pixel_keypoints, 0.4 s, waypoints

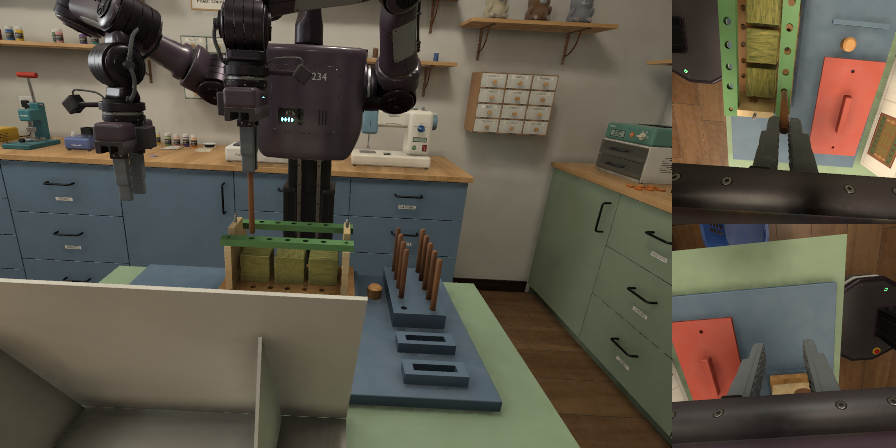R -362 -60 712, -5 94 33, 2 -33 94, 36. L -144 -101 667, -4 94 33, -2 33 -94, 9. Base. Camera 409, 5 -94 -33

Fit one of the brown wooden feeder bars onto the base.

R289345500289454500305443500 L412350530413459534415454522 B500500500
